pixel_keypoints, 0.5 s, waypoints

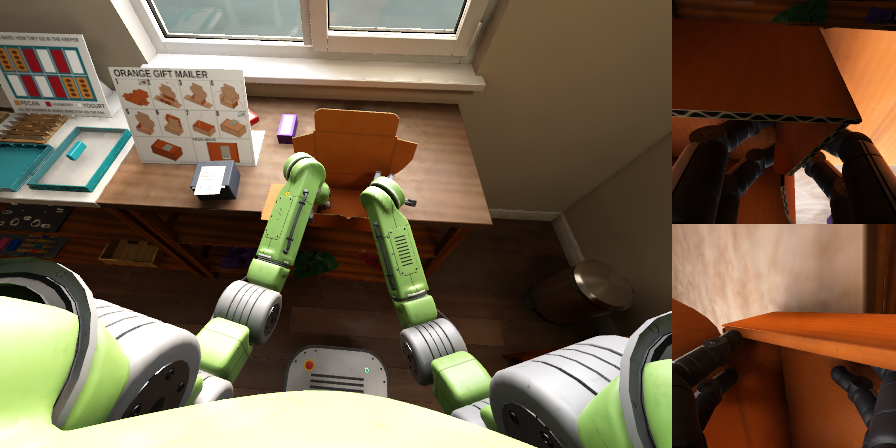R 137 -89 799, 15 -15 98, -16 97 17, 82, tips 18 -42 148, 18 56 147, -18 50 147, -18 -50 147. L -62 -71 829, 4 17 99, -100 -6 5, 0, tips 18 5 146, 18 -9 146, -18 -6 146, -18 9 146. Base. Head 4 59. Camera 698, 0 -52 -86

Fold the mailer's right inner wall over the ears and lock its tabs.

R542451494541436507537481487t500494499i500495500m500500500r500500500 L471447508474466506480467506t501492496i500514495m500509495r500490495 B500500500 E500499
